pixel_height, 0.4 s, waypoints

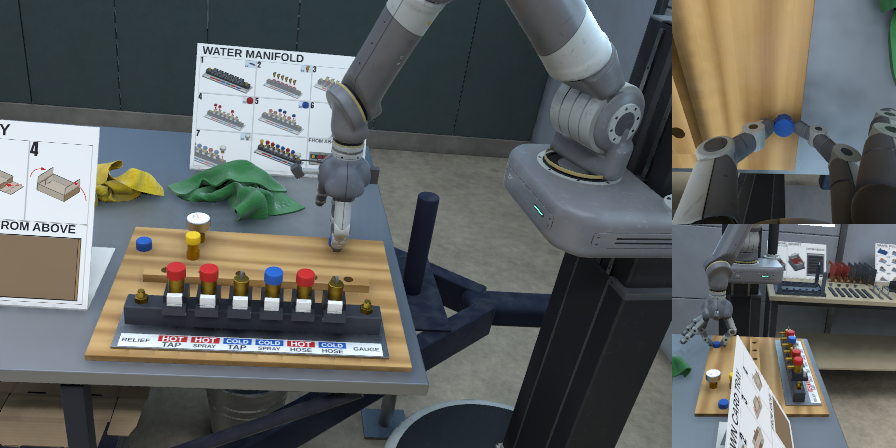R 71 671 1138, 0 100 2, -6 -2 100, 25, tips 0 -25 176, 30 119 162, 0 23 179, -30 124 157. Camera 707, 5 49 87, 99 -10 0

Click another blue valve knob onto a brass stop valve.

R337230045500500500483t500514495i500492506m500480492r500488510
